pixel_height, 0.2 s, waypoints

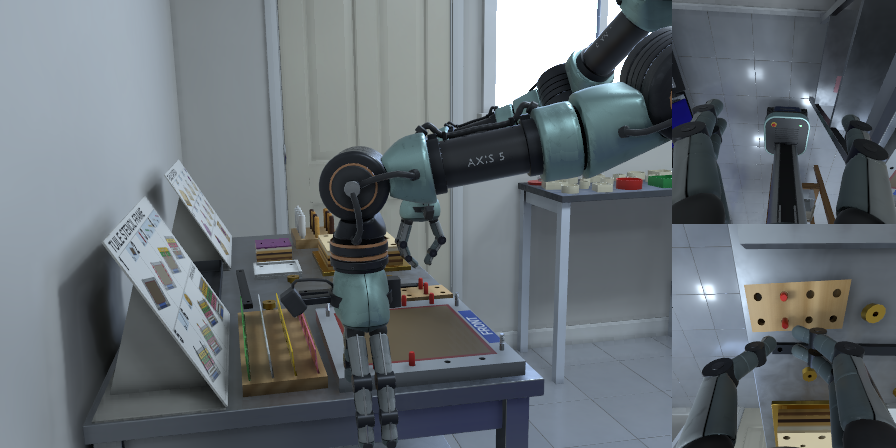R 175 364 1391, 0 100 -1, -98 0 -19, 17, tips 0 -17 145, 12 17 147, -12 16 146. L 18 321 644, 0 100 0, -15 0 99, 126, tips 0 75 145, 12 -74 147, -12 -74 147. Base. Camera 450, -1 20 98, 100 3 0

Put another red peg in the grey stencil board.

R420271055500500500501t500499500i500500500m500499500 L362398128500500500500 B500500500
